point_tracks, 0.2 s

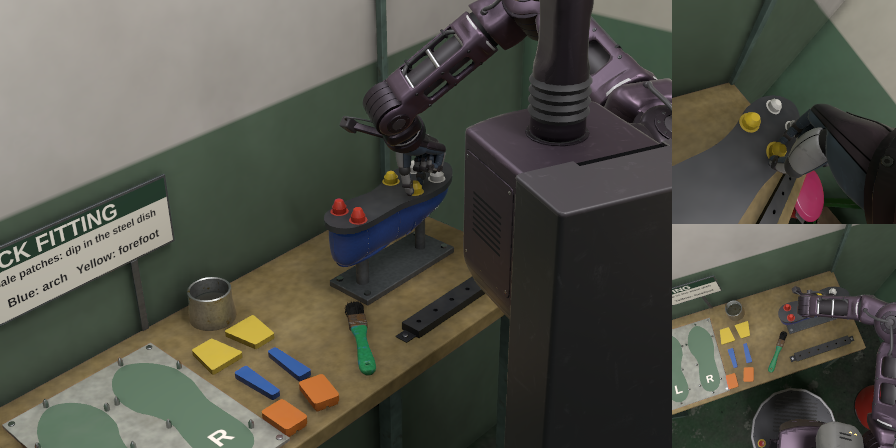R 128 -64 1679, 5 86 50, 55 -44 71, 9, tips 13 24 104, 13 54 105, 6 38 52, -9 35 47, -18 35 43. Base. Camera 959, -5 -86 -50
0: (413.6, 115.9, 1.619)
1: (409.6, 187.4, 1.668)
2: (418.5, 179.9, 1.689)
3: (0.013, 0.024, 0.104)
4: (0.013, 0.054, 0.105)
5: (0.006, 0.038, 0.052)
6: (-0.009, 0.035, 0.047)
7: (-0.018, 0.035, 0.043)
base: (0.000, 0.000, 0.000)

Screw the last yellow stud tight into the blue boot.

0: (413.4, 115.7, 1.618)
1: (408.3, 186.5, 1.670)
2: (419.7, 180.5, 1.686)
5: (0.006, 0.038, 0.053)
6: (-0.009, 0.034, 0.048)
